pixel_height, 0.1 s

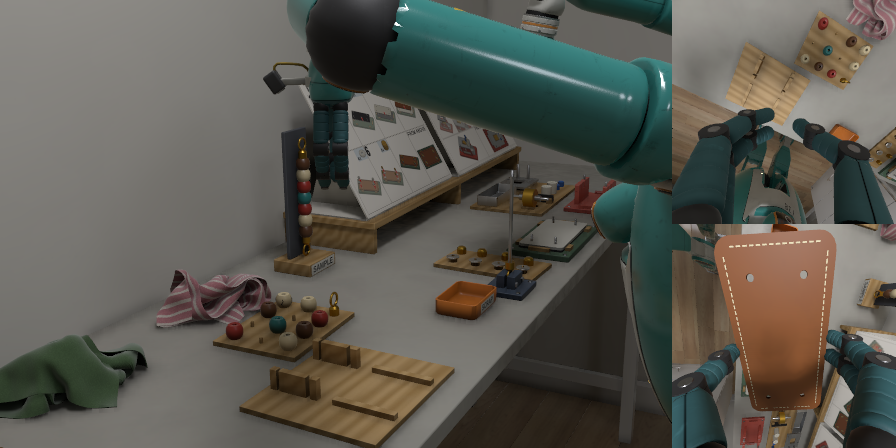R 300 211 1369, -20 98 1, -93 -19 30, 93, tips 0 -58 145, 12 53 147, -12 53 147. L -8 212 1000, 0 100 0, 9 0 100, 20, tips 0 18 144, 12 -18 146, -12 -19 146. Base. Camera 484, -1 27 96, 100 3 0

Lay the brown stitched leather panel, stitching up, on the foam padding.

R528128252498511490485t500506501i500495500m500495500 L334173272500500500491t500493498i500505499m500505499
